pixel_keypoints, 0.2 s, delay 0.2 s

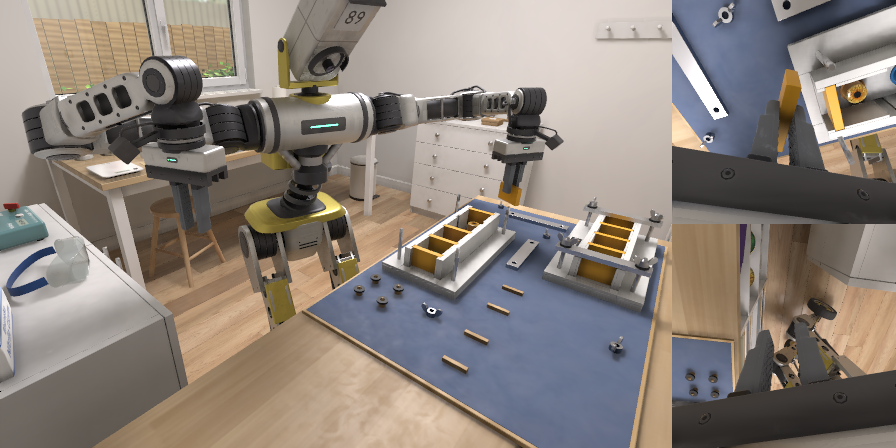R -220 -2 592, -1 91 42, -93 -16 33, 22. L 441 -91 953, 0 91 42, -96 12 -25, 11. Base. Camera 452, 1 -91 -42

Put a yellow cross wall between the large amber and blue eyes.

R347383500 L664366455651441456656440459 B500500500
